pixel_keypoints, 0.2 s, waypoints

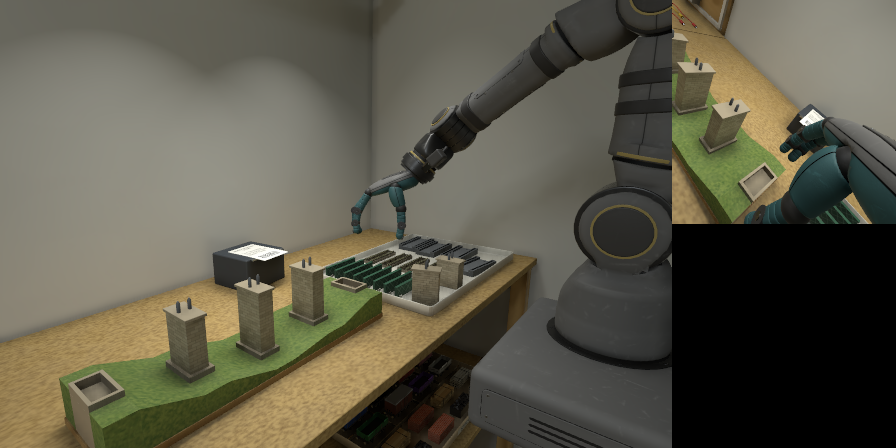R 75 11 730, -13 99 1, -92 -12 37, 66, tips 13 -1 105, 18 78 105, 3 78 105. Base. Camera 1181, -1 -97 -23

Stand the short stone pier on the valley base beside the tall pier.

R574426538591527536542517533t500500500i500501500m500500500 B500500500
